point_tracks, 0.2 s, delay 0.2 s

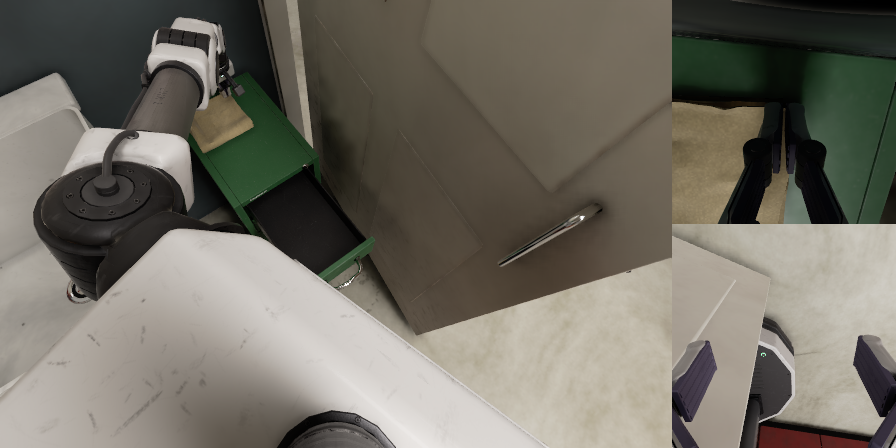R 504 63 685, 0 38 92, 80 55 -23, 96. L -339 -404 1010, -15 19 97, 76 -60 23, 2. Camera 1421, 0 -38 -93
0: (625.5, 232.7, 0.574)
1: (551.8, 237.6, 0.699)
2: (606.4, 269.6, 0.672)
10: (215.8, 64.6, 0.893)
11: (226.9, 88.4, 1.012)
12: (220.9, 92.1, 1.007)

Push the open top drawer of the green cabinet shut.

0: (625.6, 232.6, 0.574)
1: (551.9, 237.5, 0.698)
2: (606.4, 269.5, 0.672)
10: (218.8, 58.8, 0.867)
11: (232.3, 80.8, 0.990)
12: (218.8, 89.9, 0.978)
